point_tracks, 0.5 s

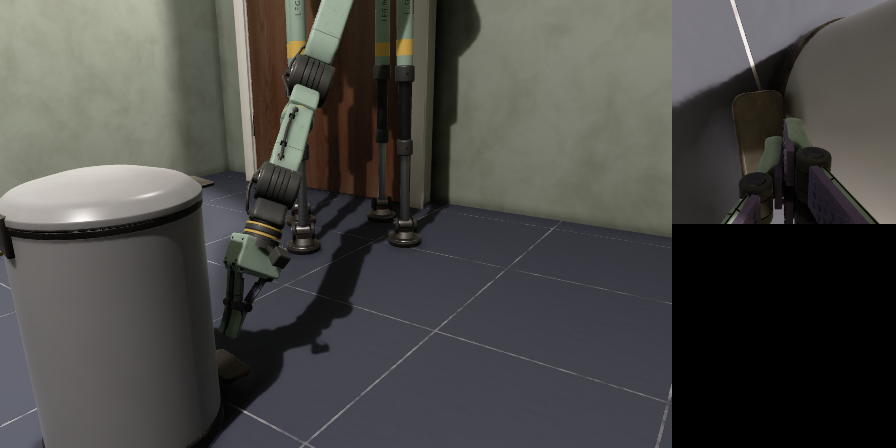R -168 167 866, -28 95 -16, -72 -32 -61, 0. Camera 519, -2 -96 -29
0: (254.4, 255.4, 0.886)
1: (236.9, 327.0, 0.872)
2: (226.5, 324.5, 0.860)

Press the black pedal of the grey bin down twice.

0: (255.4, 267.1, 0.892)
1: (238.0, 338.5, 0.879)
2: (227.7, 336.1, 0.866)
